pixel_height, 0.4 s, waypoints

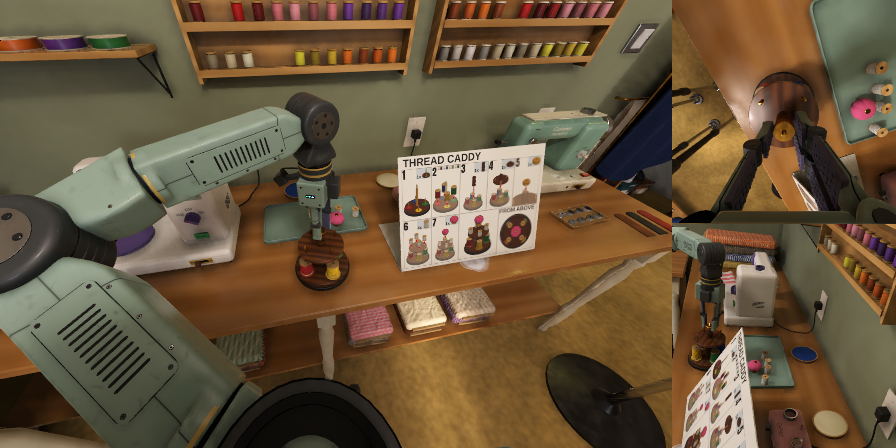R -39 382 395, 0 100 1, 19 -1 98, 27. Base. Camera 537, 0 68 73, 100 0 0

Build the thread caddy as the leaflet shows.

R318226155499608500474 B500500500
